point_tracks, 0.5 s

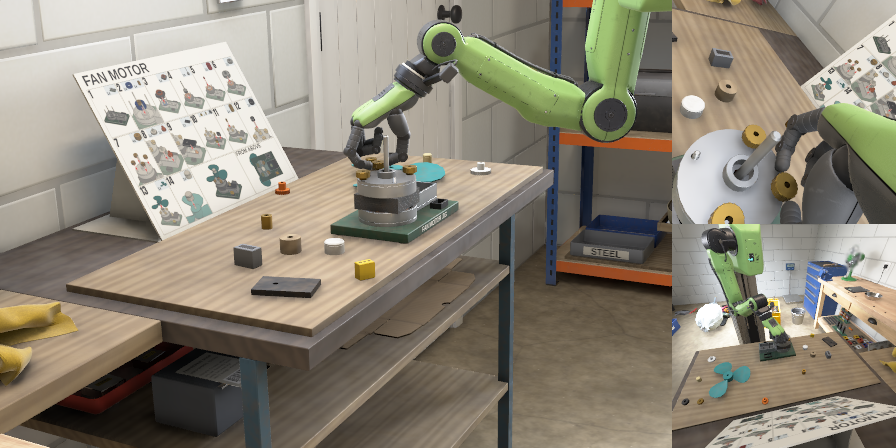R 67 -87 1634, 3 96 29, -99 6 -8, 11, tips 8 29 107, 28 64 108, 6 44 70, -10 42 62. Base. Camera 491, -4 -96 -29
0: (375.2, 93.7, 1.599)
1: (386.5, 168.0, 1.635)
2: (367.4, 169.1, 1.632)
3: (0.008, 0.029, 0.107)
4: (0.028, 0.064, 0.108)
5: (0.006, 0.044, 0.070)
6: (-0.010, 0.042, 0.062)
base: (0.000, 0.000, 0.000)

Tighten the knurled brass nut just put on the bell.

0: (375.3, 93.8, 1.599)
1: (383.2, 168.2, 1.635)
2: (370.8, 168.9, 1.633)
3: (0.011, 0.038, 0.105)
4: (0.026, 0.053, 0.106)
5: (0.007, 0.044, 0.069)
6: (-0.010, 0.042, 0.061)
